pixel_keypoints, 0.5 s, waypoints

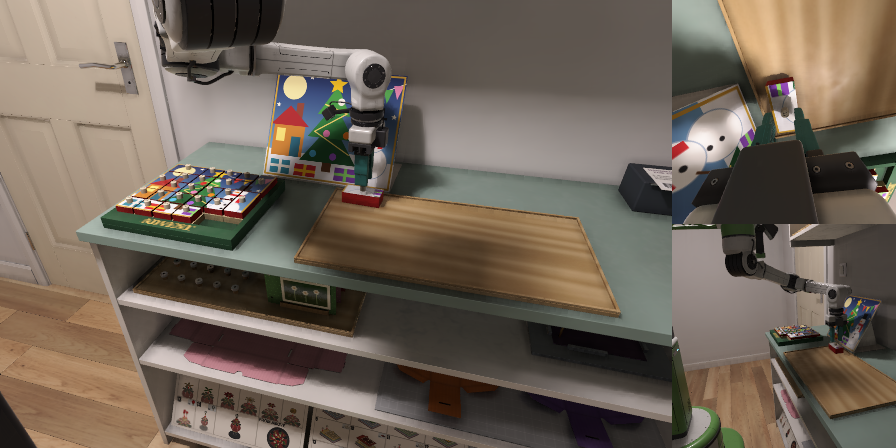R 62 -106 929, -1 85 52, -31 50 -81, 30. Base. Camera 467, 0 -85 -52

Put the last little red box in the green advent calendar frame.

R529362510 B500500500
